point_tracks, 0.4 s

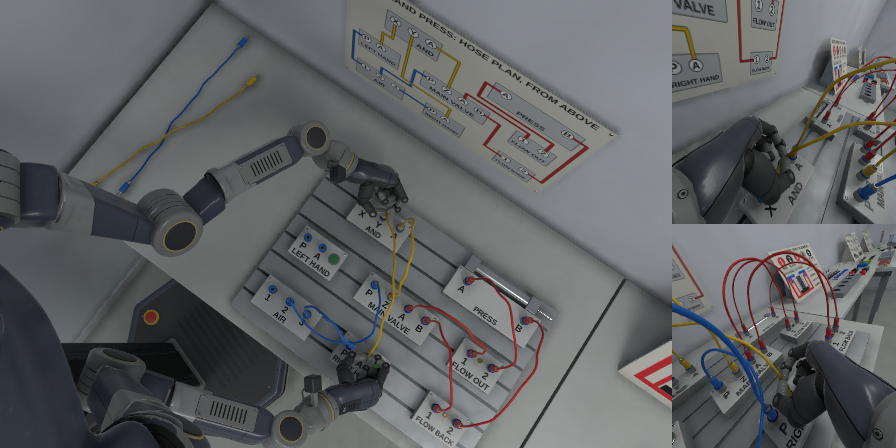R 63 258 1137, 19 -56 81, 97 24 -6, 0, tips 20 38 105, 22 51 107, 6 44 71, -10 40 63, -21 39 57. L 107 -18 1188, 24 82 53, -95 31 -5, 0, tips 20 -38 104, 21 -51 106, 7 -44 71, -10 -40 63, -21 -39 57. Base. Camera 1237, 0 -20 -98
0: (357.3, 403.4, 1.040)
1: (362.0, 352.5, 1.137)
2: (371.8, 355.1, 1.136)
3: (0.020, 0.038, 0.105)
4: (0.022, 0.051, 0.107)
5: (0.006, 0.044, 0.071)
6: (-0.010, 0.040, 0.063)
7: (-0.021, 0.039, 0.057)
10: (375.4, 163.3, 1.125)
11: (382.5, 215.6, 1.188)
12: (391.6, 212.6, 1.189)
13: (0.020, -0.038, 0.104)
14: (0.021, -0.051, 0.106)
15: (0.007, -0.044, 0.071)
16: (-0.010, -0.040, 0.063)
17: (-0.021, -0.039, 0.057)
base: (0.000, 0.000, 0.000)

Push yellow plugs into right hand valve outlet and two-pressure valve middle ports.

0: (357.8, 402.5, 1.050)
1: (361.9, 352.4, 1.147)
2: (371.6, 354.9, 1.146)
3: (0.018, 0.047, 0.101)
4: (0.020, 0.042, 0.102)
5: (0.006, 0.044, 0.066)
6: (-0.010, 0.040, 0.059)
7: (-0.021, 0.040, 0.054)
10: (374.7, 166.0, 1.139)
11: (380.9, 217.5, 1.202)
12: (390.0, 214.6, 1.203)
13: (0.019, -0.047, 0.101)
14: (0.021, -0.042, 0.102)
15: (0.007, -0.044, 0.066)
16: (-0.010, -0.041, 0.058)
17: (-0.021, -0.039, 0.053)
